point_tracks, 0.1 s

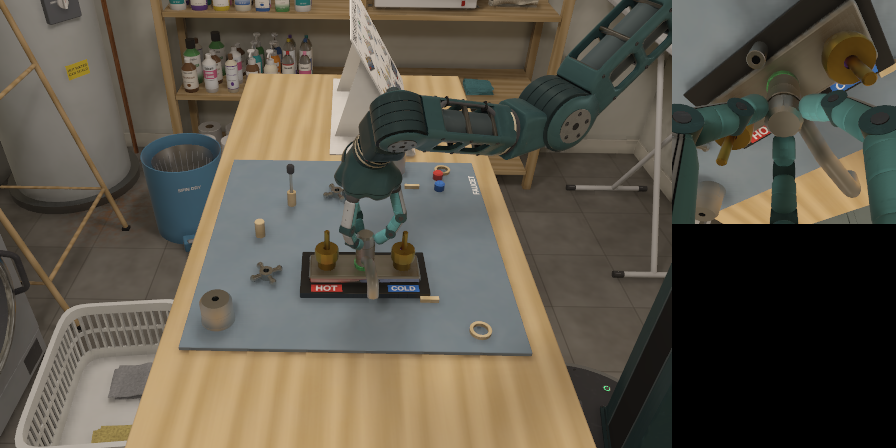R 47 17 951, -1 80 59, 42 54 -73, 26, tips 0 -22 151, 19 11 152, -18 10 151. Base. Camera 680, 1 -80 -60
0: (367.8, 168.9, 0.880)
1: (358.0, 225.8, 0.968)
2: (371.3, 242.0, 0.934)
3: (0.000, -0.022, 0.151)
4: (0.019, 0.011, 0.152)
5: (-0.018, 0.010, 0.151)
base: (0.000, 0.000, 0.000)

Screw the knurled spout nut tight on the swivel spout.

0: (367.8, 169.0, 0.880)
1: (364.7, 226.2, 0.967)
2: (365.1, 241.1, 0.936)
3: (0.000, -0.019, 0.150)
4: (0.013, 0.008, 0.150)
5: (-0.013, 0.007, 0.149)
